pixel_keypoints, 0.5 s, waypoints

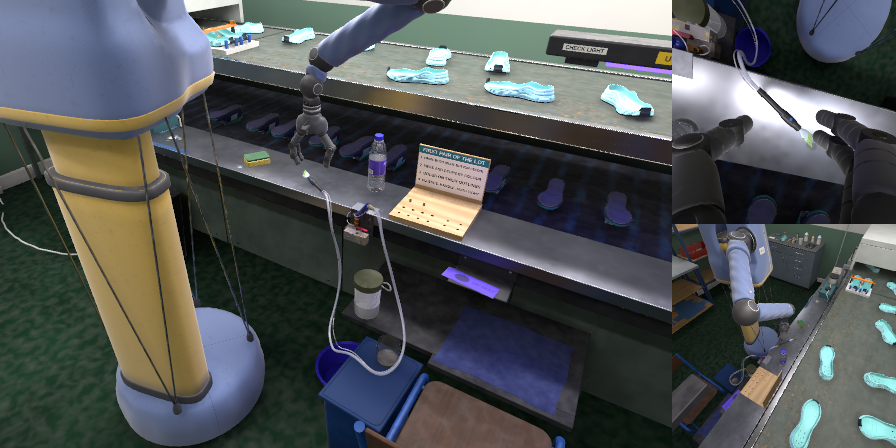R -84 -230 1617, -2 83 55, -94 -20 28, 82, tips 0 -53 176, 15 51 178, -15 51 178. Base. Camera 1562, 1 -83 -55

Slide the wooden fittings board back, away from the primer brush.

R481359486498410489465405483t500491500i500509500m500509500 B500500500
